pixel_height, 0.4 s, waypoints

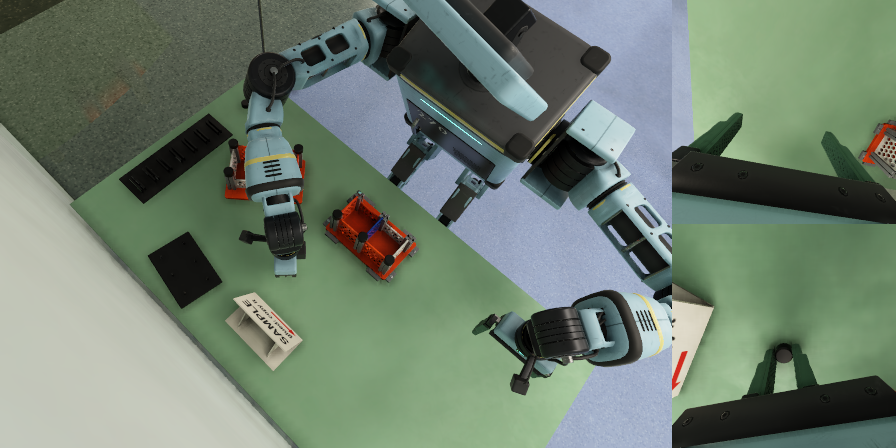R -38 1011 331, 1 100 0, -5 0 100, 23. L 407 876 116, 0 100 0, -74 0 67, 110. Base. Camera 1028, 7 91 40, 100 -8 0

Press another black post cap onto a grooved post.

R288258048500499501477 L501349152 B500500500
